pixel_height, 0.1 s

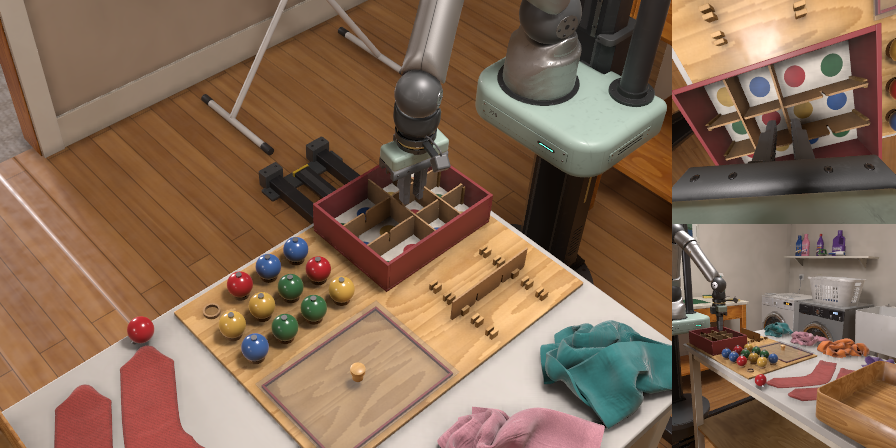R 123 1170 1217, 0 100 0, -87 0 -49, 18. Base. Camera 1275, -1 72 70, 100 1 0

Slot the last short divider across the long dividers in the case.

R420200105500519500500
